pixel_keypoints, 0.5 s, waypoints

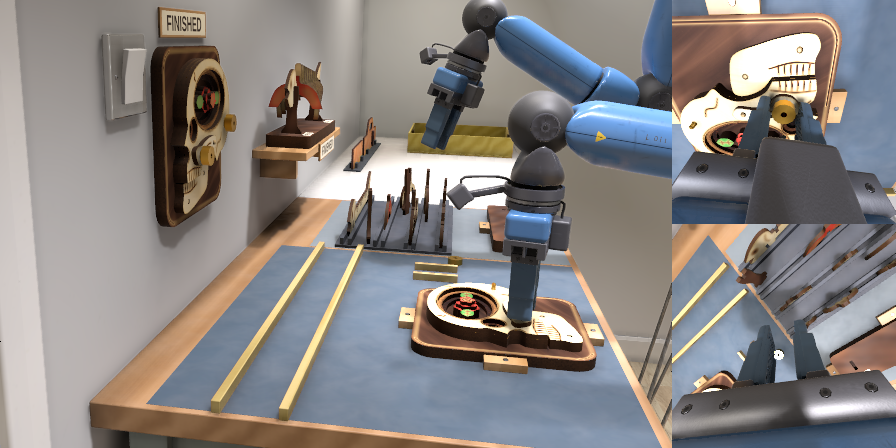R 176 -149 1272, -34 90 28, 59 -3 81, 24. L 231 99 887, -3 97 26, -36 23 -90, 31. Camera 371, 3 -97 -25

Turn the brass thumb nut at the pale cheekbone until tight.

R623278500 L693478500680626506687611493
